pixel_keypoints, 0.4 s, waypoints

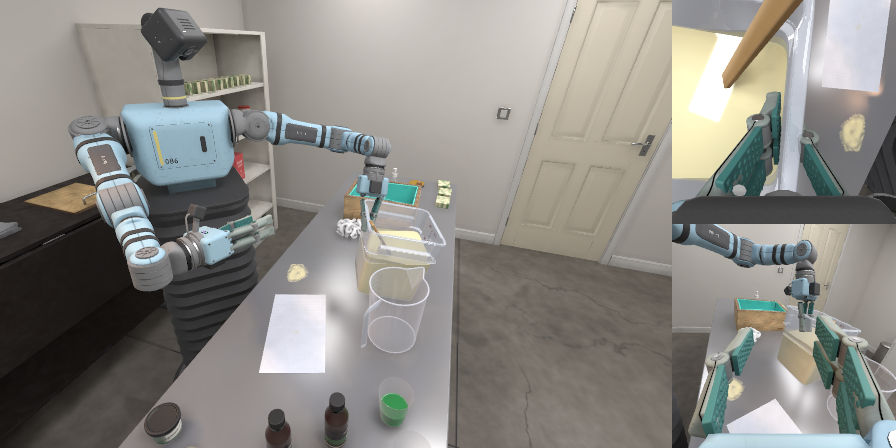R -180 0 735, 61 -34 71, 79 16 -60, 60. L 93 6 981, -12 99 12, -98 -10 -17, 6. Camera 699, 3 -87 -49

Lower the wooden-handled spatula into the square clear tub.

R374529501410494501433503502 L553437536542493547547494542
